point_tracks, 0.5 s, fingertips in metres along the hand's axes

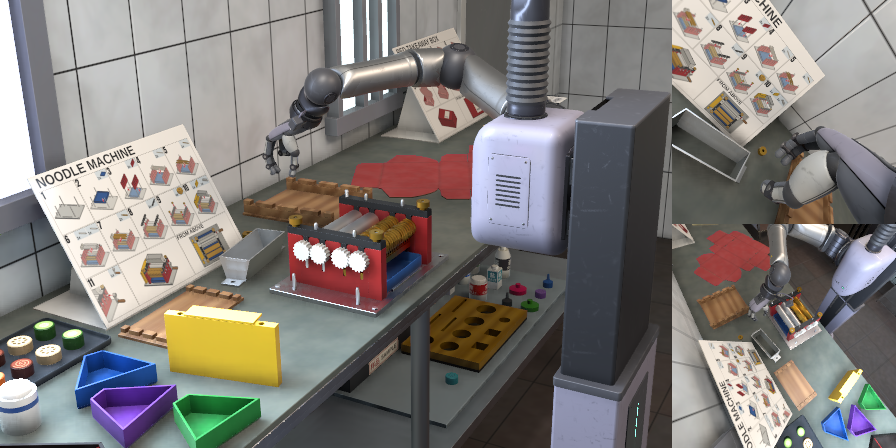R -105 -107 1821, 3 94 34, -81 -18 56, 30, tips 12 18 104, 20 61 105, 5 61 105, -9 34 55. Base. Camera 714, -3 -94 -35
0: (279.2, 110.1, 1.779)
1: (292.0, 171.0, 1.807)
2: (272.7, 167.4, 1.835)
3 thumb: (0.012, 0.018, 0.104)
4 index: (0.020, 0.061, 0.105)
5 middle: (0.005, 0.061, 0.105)
6 ring: (-0.009, 0.034, 0.055)
base: (0.000, 0.000, 0.000)

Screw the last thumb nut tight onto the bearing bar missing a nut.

0: (249.4, 136.0, 1.870)
1: (262.7, 193.5, 1.898)
2: (243.6, 189.6, 1.926)
3 thumb: (0.012, 0.017, 0.104)
4 index: (0.020, 0.062, 0.105)
5 middle: (0.005, 0.062, 0.105)
